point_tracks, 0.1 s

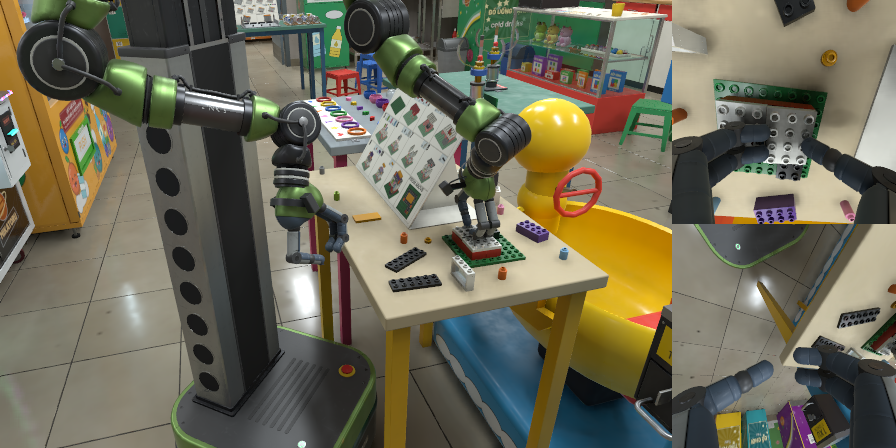R -12 59 878, 46 81 38, 64 -59 49, 19, tips 0 -19 130, 12 17 131, -12 17 131. L 290 17 1048, 4 89 46, -24 -44 87, 29, tips 0 25 129, 12 -21 128, -12 -21 128. Base. Camera 542, -3 -89 -46
0: (295.2, 200.8, 0.833)
1: (321.0, 263.2, 0.869)
2: (335.1, 249.5, 0.888)
3: (0.000, -0.019, 0.130)
4: (0.012, 0.017, 0.131)
5: (-0.012, 0.017, 0.131)
10: (476.9, 178.3, 0.993)
11: (466.0, 225.8, 1.070)
12: (477.2, 236.3, 1.027)
13: (0.000, 0.025, 0.129)
14: (0.012, -0.021, 0.128)
15: (-0.012, -0.021, 0.128)
base: (0.000, 0.000, 0.000)

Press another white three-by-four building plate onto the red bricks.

0: (296.2, 200.8, 0.832)
1: (321.8, 263.3, 0.868)
2: (335.9, 249.6, 0.887)
3: (0.000, -0.019, 0.129)
10: (477.2, 177.6, 0.992)
11: (467.8, 226.6, 1.062)
12: (475.6, 233.9, 1.032)
13: (0.000, 0.012, 0.124)
14: (0.012, -0.014, 0.128)
15: (-0.012, -0.013, 0.127)
